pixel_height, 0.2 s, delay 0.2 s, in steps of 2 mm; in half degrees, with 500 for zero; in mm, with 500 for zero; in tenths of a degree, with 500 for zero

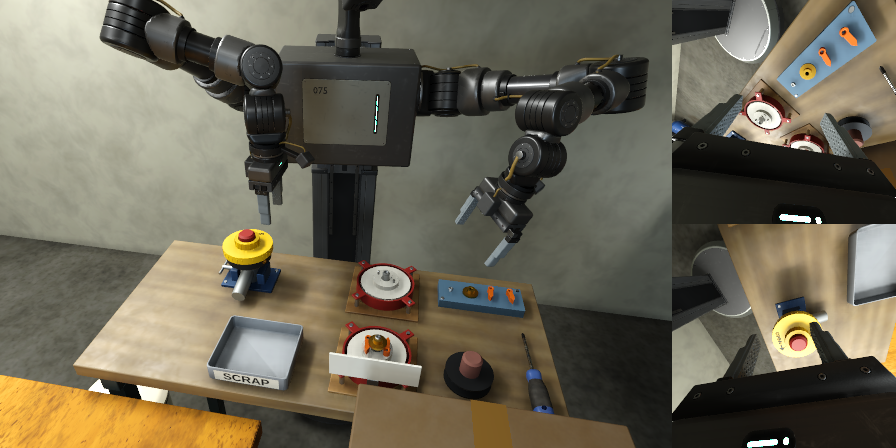R -128 500 799, 0 100 0, -19 0 -98, 70. L 298 532 743, -31 94 10, 32 21 -92, 110. Base. Camera 1552, 1 56 83, 100 -2 0

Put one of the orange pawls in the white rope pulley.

R271208526 L491235518483543483500
